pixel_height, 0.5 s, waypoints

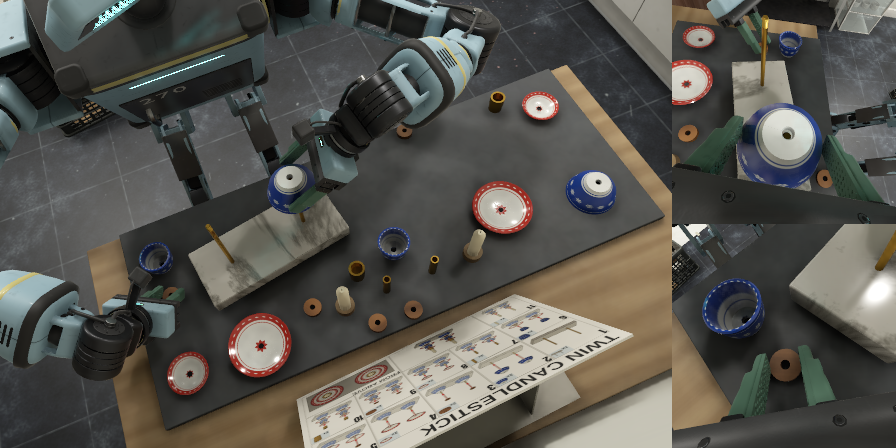R -376 884 299, 8 77 63, 99 0 -13, 30. L -130 732 433, -69 71 -15, -21 0 98, 81. Base. Camera 916, -7 90 44, 100 8 0

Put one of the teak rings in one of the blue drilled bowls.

R168293031500500500470 L296196135500500500491 B500500500
